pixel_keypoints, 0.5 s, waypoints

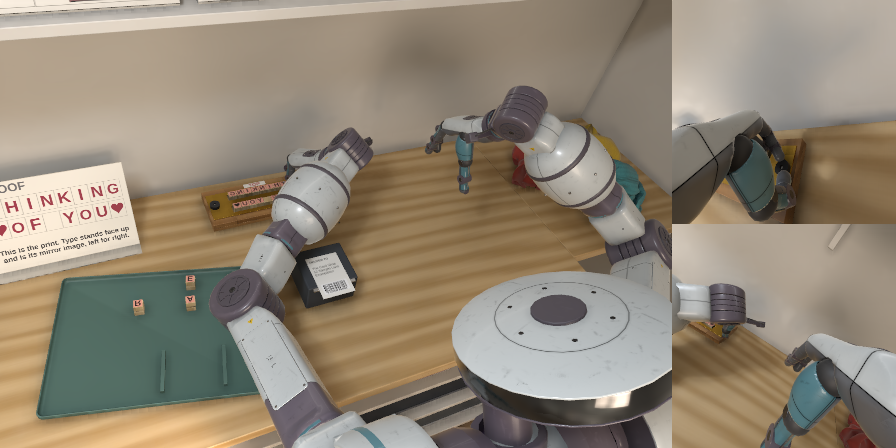R 260 -134 1241, -12 68 72, -39 -70 60, 119, tips 21 -14 152, 30 130 154, 6 130 155. L -91 -98 1449, -18 64 74, 84 50 -23, 8, tips 24 -36 133, 26 -75 135, 9 -54 86. Base. Camera 1018, 12 -68 -72

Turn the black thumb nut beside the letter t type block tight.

R625350500i500500500m500500500 L472397500468449500463442500t502481491i503519490m500500494 B500500500
